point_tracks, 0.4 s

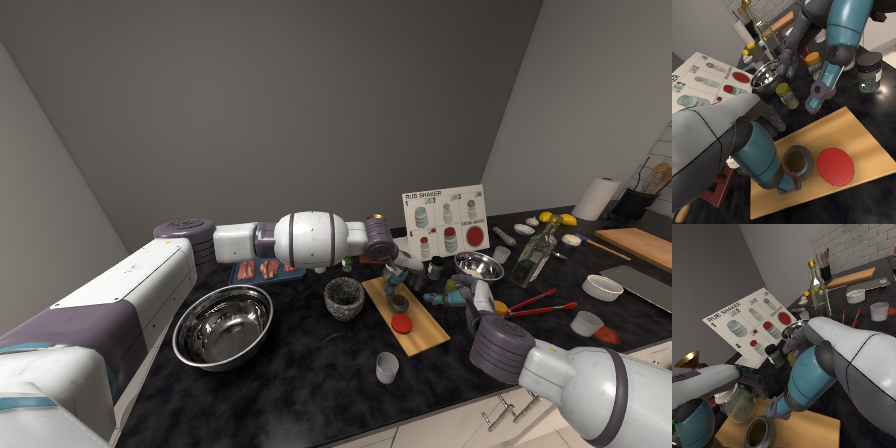R 317 190 654, -35 10 93, 88 -32 36, 96, tips 21 0 154, 30 116 155, 6 116 155. L 218 213 726, -1 86 52, -90 22 -37, 86, tips 22 -4 153, 30 -111 155, 6 -111 154. Base. Camera 1554, 0 -86 -51
0: (483.2, 296.4, 0.542)
1: (429.2, 296.6, 0.633)
2: (457.1, 279.8, 0.675)
3: (0.021, 0.000, 0.154)
4: (0.030, 0.116, 0.155)
5: (0.006, 0.116, 0.155)
10: (408.7, 260.0, 0.664)
11: (388.8, 294.1, 0.707)
12: (414.8, 283.4, 0.746)
13: (0.022, -0.004, 0.153)
14: (0.030, -0.111, 0.155)
15: (0.006, -0.111, 0.154)
base: (0.000, 0.000, 0.000)

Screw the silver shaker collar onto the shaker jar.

0: (461.5, 296.4, 0.572)
1: (411.3, 289.6, 0.662)
2: (440.0, 277.2, 0.704)
10: (408.7, 260.3, 0.664)
11: (388.8, 294.4, 0.706)
12: (414.9, 283.7, 0.746)
13: (0.022, -0.005, 0.153)
